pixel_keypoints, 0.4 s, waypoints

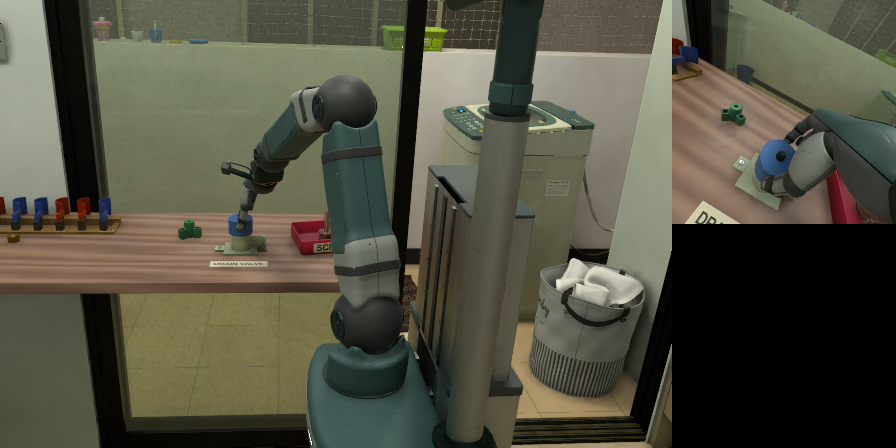R -224 -10 1484, -34 88 33, -7 -37 92, 34, tips 15 13 124, 15 78 125, 6 45 63. Base. Camera 622, 4 -93 -37

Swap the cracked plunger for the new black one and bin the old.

R424428498403496504407488495t503534492i503468491m500500500 B500500500
